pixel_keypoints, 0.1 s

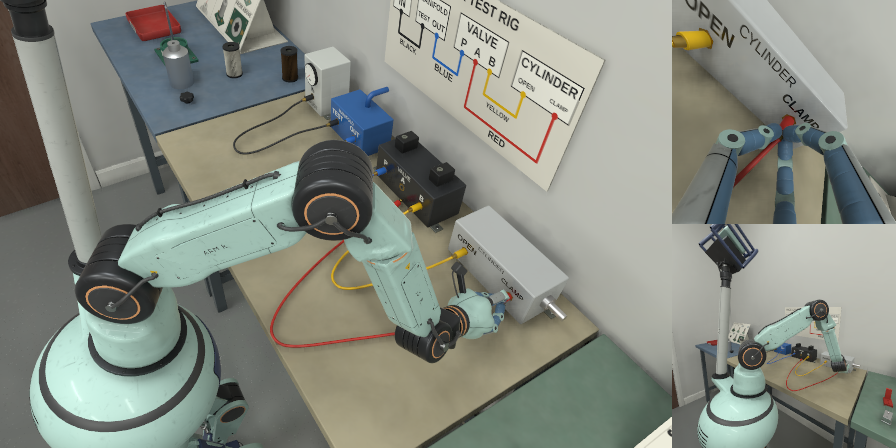R 329 158 1059, 72 -13 68, 67 40 -63, 4, tips 0 -12 146, 6 4 144, -9 7 146. Base. Camera 924, 2 -68 -73

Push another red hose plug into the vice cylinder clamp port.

R626637500652609503666620498t500494500i509505502m495501500 B500500500
